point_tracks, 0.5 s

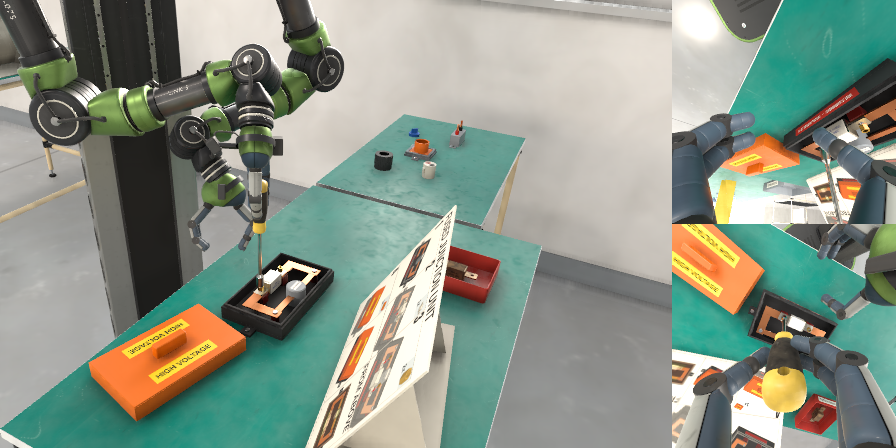R -143 -34 975, -5 87 50, -6 -50 86, 22, tips 0 -21 145, 12 16 146, -12 20 145. L -235 48 1119, -3 100 10, 100 2 9, 59, tips 0 39 137, 12 -38 138, -12 -37 138. Base. Camera 685, 6 -87 -49
0: (255.1, 142.7, 0.916)
1: (256.0, 210.1, 0.957)
2: (257.5, 199.3, 0.994)
3: (0.000, -0.021, 0.145)
4: (0.012, 0.016, 0.146)
5: (-0.012, 0.020, 0.145)
10: (222.8, 188.5, 1.108)
11: (241.7, 246.2, 1.123)
12: (203.2, 245.7, 1.116)
13: (0.000, 0.039, 0.137)
14: (0.012, -0.038, 0.138)
15: (-0.012, -0.037, 0.138)
base: (0.000, 0.000, 0.000)

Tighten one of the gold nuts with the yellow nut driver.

0: (256.1, 140.2, 0.911)
1: (260.8, 205.7, 0.961)
2: (253.2, 199.6, 0.980)
3: (0.000, 0.005, 0.134)
4: (0.012, -0.006, 0.136)
5: (-0.012, -0.003, 0.136)
10: (223.1, 188.7, 1.107)
11: (241.9, 246.4, 1.123)
12: (203.5, 245.9, 1.115)
15: (-0.012, -0.038, 0.138)
